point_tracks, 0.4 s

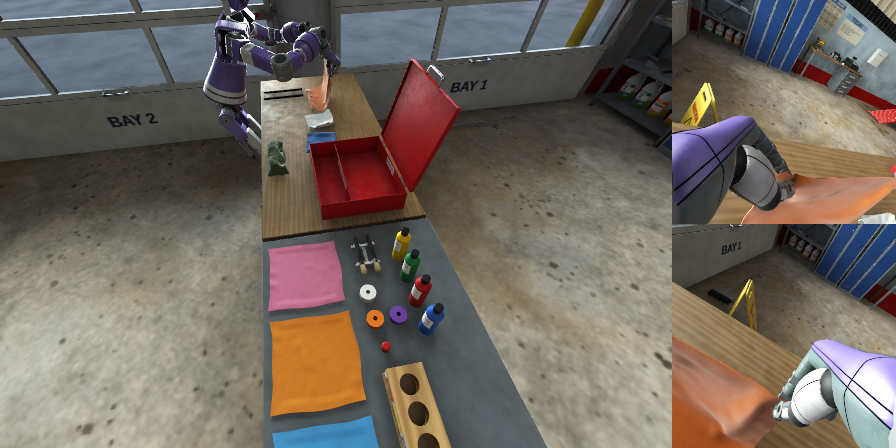R -29 -853 1601, -19 58 79, 97 -2 25, 0, tips 14 42 125, 17 51 126, 6 45 63, -11 43 56. L -79 -1061 1778, 6 99 -14, -97 2 -24, 0, tips 15 -41 123, 18 -54 124, 6 -45 63, -10 -43 55. Base. Camera 1734, -2 -64 -76
0: (333.9, 51.4, 1.506)
1: (328.2, 73.6, 1.598)
2: (331.6, 74.0, 1.603)
3: (0.014, 0.042, 0.125)
4: (0.017, 0.051, 0.126)
5: (0.006, 0.045, 0.063)
6: (-0.011, 0.043, 0.056)
10: (321.5, 39.1, 1.795)
11: (321.0, 55.8, 1.776)
12: (324.1, 56.2, 1.780)
13: (0.015, -0.041, 0.123)
14: (0.018, -0.054, 0.124)
15: (0.006, -0.045, 0.063)
16: (-0.010, -0.043, 0.055)
base: (0.000, 0.000, 0.000)

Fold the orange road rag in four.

0: (339.1, 56.0, 1.528)
1: (333.6, 77.7, 1.621)
2: (337.0, 78.0, 1.625)
3: (0.017, 0.064, 0.115)
4: (0.021, 0.029, 0.116)
10: (326.3, 43.0, 1.816)
11: (326.0, 59.6, 1.797)
12: (329.1, 59.9, 1.802)
13: (0.017, -0.056, 0.117)
14: (0.019, -0.039, 0.117)
16: (-0.010, -0.043, 0.056)
